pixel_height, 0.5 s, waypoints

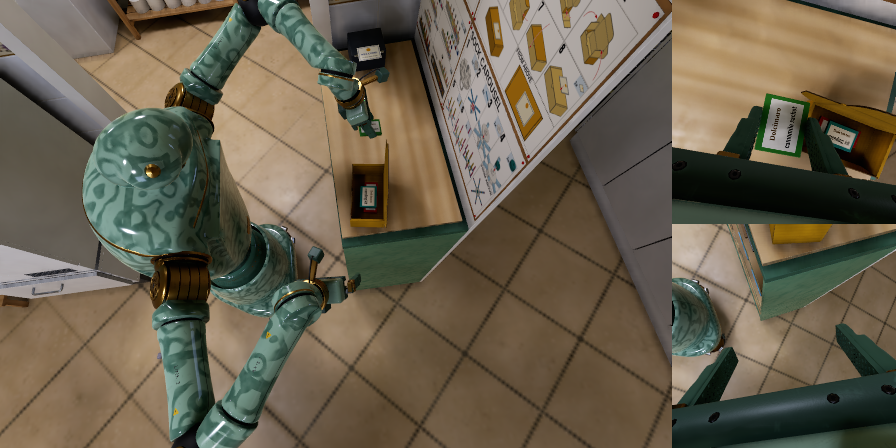R -62 770 142, 25 89 39, 96 -27 0, 110. L 41 730 556, 38 93 4, 10 0 -99, 48. Base. Camera 911, -7 93 35, 100 7 0

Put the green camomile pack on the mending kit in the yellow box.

R333279141500500500500 L364169128500514489494 B500500500
